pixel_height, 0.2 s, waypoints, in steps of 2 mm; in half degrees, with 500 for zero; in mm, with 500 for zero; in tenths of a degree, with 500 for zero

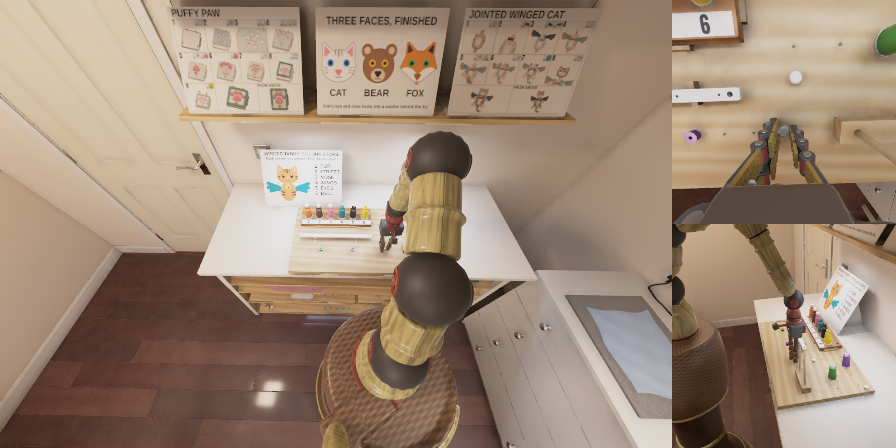R 229 897 549, 0 100 -1, 100 0 -1, 16. Base. Camera 1812, 0 80 61, 100 0 0

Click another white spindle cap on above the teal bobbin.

R382242466500500500484 B500500500
